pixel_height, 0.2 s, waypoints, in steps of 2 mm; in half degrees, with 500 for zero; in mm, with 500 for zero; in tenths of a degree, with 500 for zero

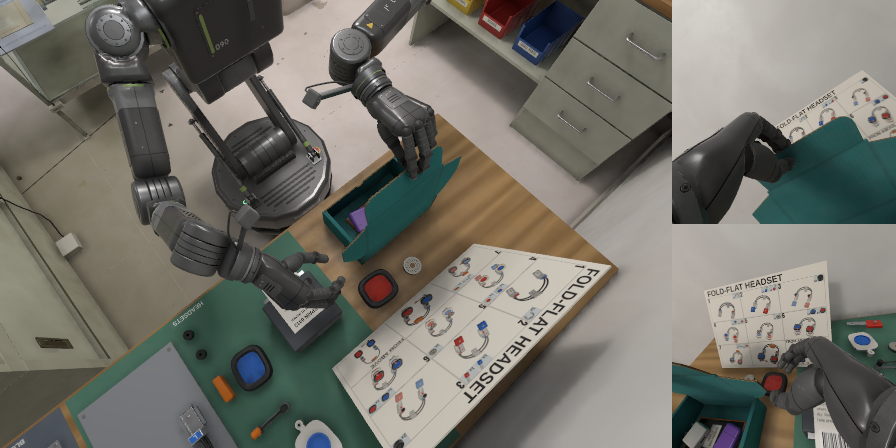R -24 619 142, 66 64 38, 50 0 -87, 34, tips 15 22 125, 24 71 125, 6 71 125, -10 40 66, -22 39 60. L 124 534 302, 38 72 -58, -46 69 55, 0, tips 15 -37 124, 24 -52 126, 6 -51 125, -10 -40 63, -21 -40 57. Base. Camera 1581, -2 94 35, 100 2 0

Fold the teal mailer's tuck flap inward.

R328271481500500500501t500500500i500500500m500500500r500500501l500500500 L409168518485500487500t501487496i498508497m499506497r500500498l500500498 B500500500
